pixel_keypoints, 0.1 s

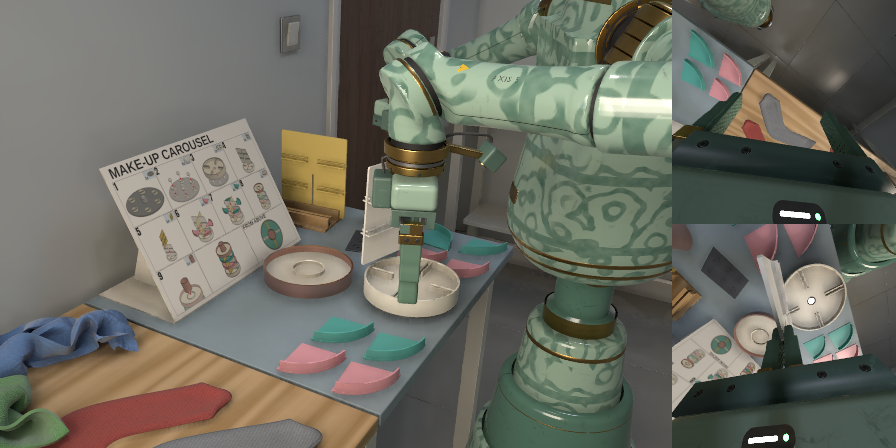R 121 -110 1312, -5 91 40, 70 32 -64, 4. L 84 49 794, -2 91 41, -10 40 -91, 110. Base. Camera 1440, 3 -92 -40

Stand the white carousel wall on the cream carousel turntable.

R580331465570424463579428467 L578416500 B500500500
